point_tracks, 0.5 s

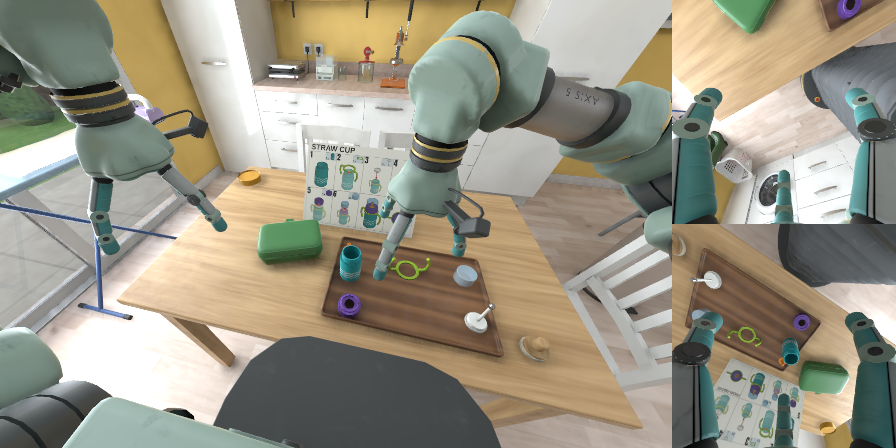R 121 30 380, 0 73 69, -98 -14 15, 142, tips 0 -82 147, 71 41 147, -71 41 147. L -260 -12 356, 0 73 69, 98 14 -15, 142, tips 0 82 147, 71 -41 147, -71 -41 147. Base. Camera 609, 0 -73 -69
0: (425.8, 180.0, 0.297)
1: (457.0, 248.4, 0.367)
2: (358.7, 233.8, 0.392)
3: (0.000, -0.082, 0.147)
4: (0.071, 0.041, 0.147)
5: (-0.071, 0.041, 0.147)
10: (122.2, 141.9, 0.274)
11: (217.3, 222.7, 0.344)
12: (128.7, 208.9, 0.368)
13: (0.000, 0.082, 0.147)
14: (0.071, -0.041, 0.147)
15: (-0.071, -0.041, 0.147)
base: (0.000, 0.000, 0.000)

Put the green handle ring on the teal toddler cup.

0: (427.5, 187.3, 0.328)
1: (449.7, 246.2, 0.403)
2: (369.6, 238.3, 0.417)
3: (0.000, -0.070, 0.147)
4: (0.061, 0.035, 0.147)
5: (-0.061, 0.035, 0.147)
10: (148.1, 148.4, 0.291)
11: (235.8, 217.9, 0.359)
12: (158.7, 218.8, 0.381)
13: (0.000, 0.069, 0.147)
14: (0.060, -0.035, 0.147)
15: (-0.060, -0.035, 0.147)
